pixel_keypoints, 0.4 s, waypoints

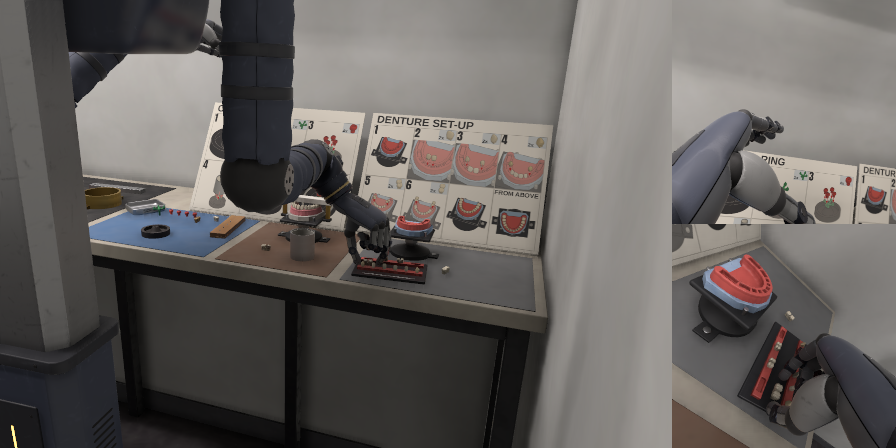R 64 66 1054, 0 95 30, 97 7 -22, 16, tips 15 25 124, 16 69 125, 6 43 74, -10 40 66, -21 39 60. L -221 -381 1193, 79 49 36, 1 57 -82, 96, tips 15 12 123, 21 -106 124, 4 -106 125, -13 -107 122, -28 -104 102. Base. Camera 410, 3 -95 -31

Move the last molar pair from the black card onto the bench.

R532461500523548500538550501t500505500i499496500m500500500r500500500l500500500 L353194500 B500500500
